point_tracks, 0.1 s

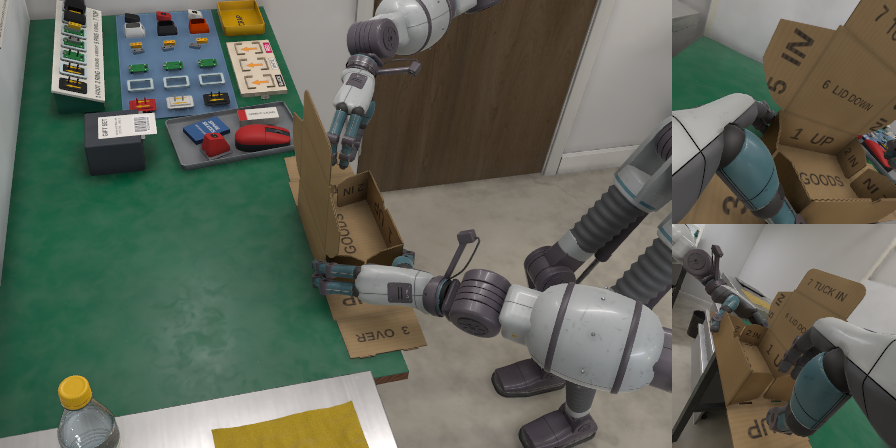R 19 -135 1394, -19 94 29, -29 23 -93, 54, tips 22 20 153, 30 95 154, 6 95 154. L 46 68 1257, -30 -23 93, 95 -15 27, 119, tips 21 21 147, 30 -140 146, 7 -138 150. Base. Camera 1731, 6 -73 -68
0: (357.0, 94.1, 1.359)
1: (349.8, 151.8, 1.428)
2: (339.4, 157.1, 1.359)
3: (0.022, 0.020, 0.153)
4: (0.030, 0.095, 0.154)
5: (0.006, 0.095, 0.154)
10: (385.4, 282.0, 1.146)
11: (397.0, 254.8, 1.276)
12: (323.4, 267.8, 1.239)
13: (0.021, 0.021, 0.147)
14: (0.030, -0.140, 0.146)
15: (0.007, -0.138, 0.150)
base: (0.000, 0.000, 0.000)

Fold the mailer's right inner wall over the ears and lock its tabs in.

0: (362.2, 86.2, 1.412)
1: (354.4, 143.5, 1.476)
2: (345.8, 146.5, 1.405)
3: (0.022, 0.021, 0.153)
4: (0.031, 0.095, 0.154)
5: (0.006, 0.096, 0.154)
10: (384.6, 283.0, 1.148)
11: (396.8, 255.6, 1.277)
12: (323.2, 269.1, 1.241)
13: (0.020, 0.010, 0.150)
14: (0.030, -0.133, 0.148)
15: (0.005, -0.125, 0.153)
